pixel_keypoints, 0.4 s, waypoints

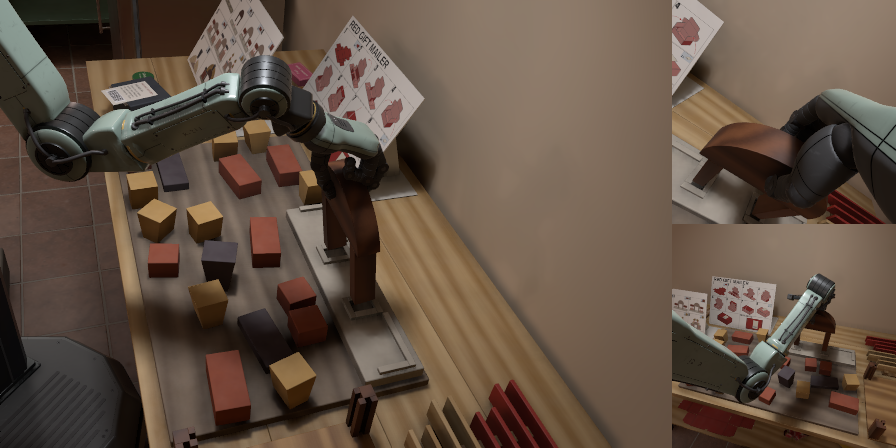R 19 -65 1108, 3 73 69, 94 -26 23, 34, tips 19 27 149, 31 80 150, 7 81 150, -14 51 67. Base. Camera 926, 12 -76 -64

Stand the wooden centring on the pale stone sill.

R511355501501448502523439499t503529492i498485496m500488495r500500500 B500500500
